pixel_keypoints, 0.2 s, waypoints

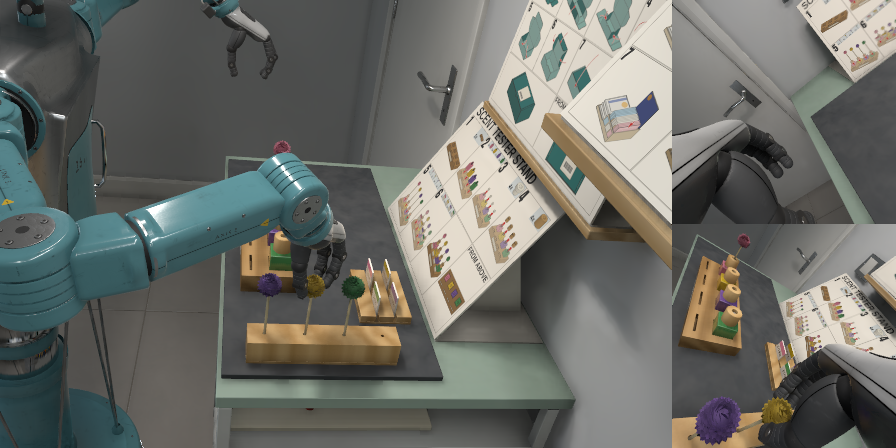R -34 83 953, -13 85 52, 54 -37 75, 28, tips 16 26 125, 20 69 126, 4 68 125. L -189 -335 1471, -14 84 52, -95 4 -32, 50, tips 15 -14 124, 24 -79 125, 6 -79 125. Base. Camera 715, 13 -85 -52

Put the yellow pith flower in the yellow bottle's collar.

R486476499469592505482577493t500504500i500499500m500497499 L417189500398270501428272499t500500500i500500500m500501500
